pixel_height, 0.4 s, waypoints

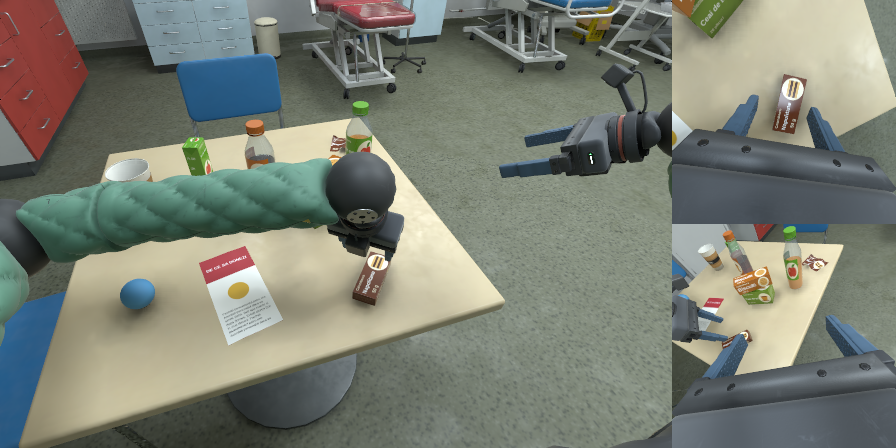R 309 310 502, -65 53 54, 64 0 77, 110. L 55 454 425, 12 92 37, 93 3 -37, 69. Camera 548, 0 68 73, 100 0 0

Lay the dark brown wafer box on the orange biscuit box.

R520153239500500500500 L370265067502500496500
